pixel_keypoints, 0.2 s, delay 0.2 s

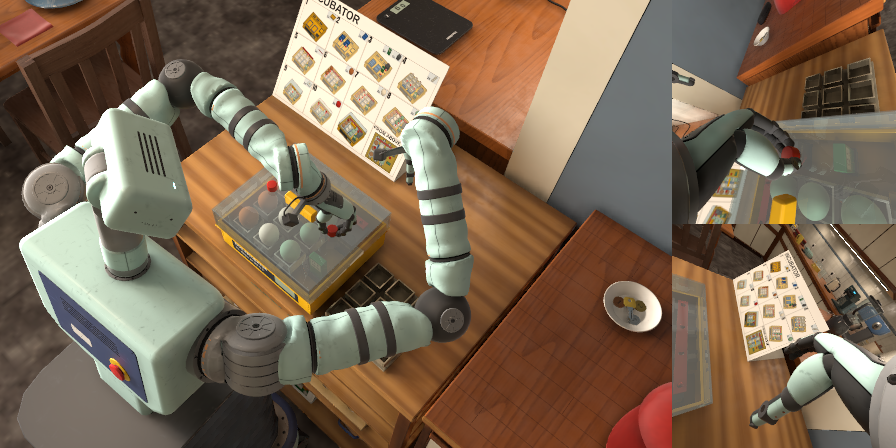R 141 -124 1153, 0 55 84, 6 -83 55, 81, tips 13 -10 103, 17 89 104, 4 89 105. L -5 12 1197, -15 54 83, -99 -6 -15, 15, tips 13 -24 104, 18 -51 105, 3 -53 105. Base. Camera 1999, 0 -55 -84

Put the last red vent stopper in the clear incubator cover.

R579337500572433500572373500t500500500i501500501m500500500 L506456500490507500504508500t500501500i500500501m500499500
